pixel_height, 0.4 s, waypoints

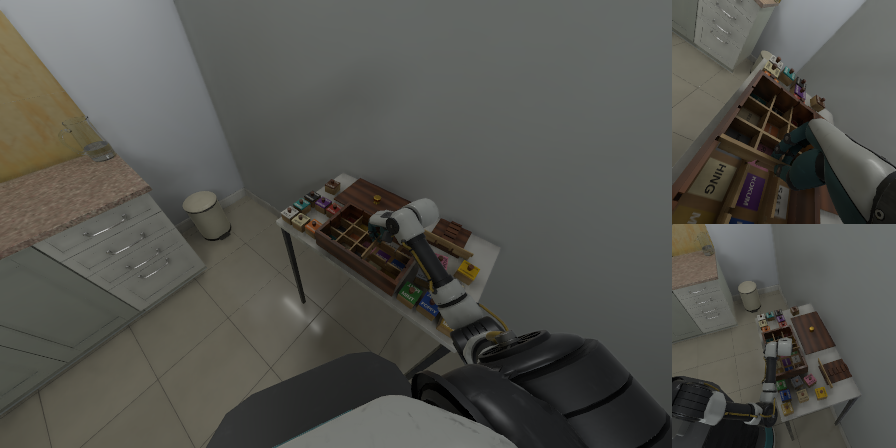R 142 607 491, 3 100 5, -67 -2 75, 0, tips 14 38 124, 27 50 124, 6 54 125, -10 40 62, -19 36 58. Base. Camera 699, 0 74 68, 100 0 0

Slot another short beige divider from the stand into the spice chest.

R376238088499498500500t505534482i492486492m499484491r500500500l501500500 B500500500
